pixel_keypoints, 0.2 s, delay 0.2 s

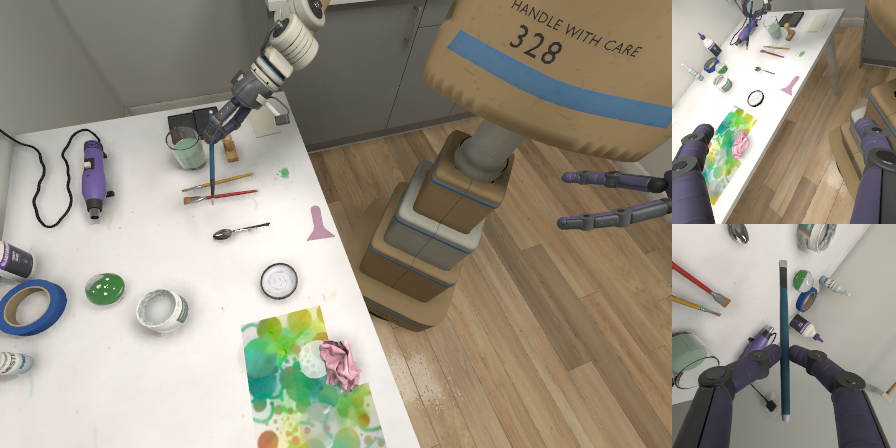R -244 -172 615, -72 65 25, -9 26 -96, 3, tips 0 -10 146, 0 10 146. L 333 -37 437, -79 -2 61, 54 -49 69, 126, tips 0 75 146, 0 -74 147. Camera 718, 9 -45 -89

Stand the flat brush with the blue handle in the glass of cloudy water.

R401258551357306536357312555t500509496i500486494 L857454500734430500732497499
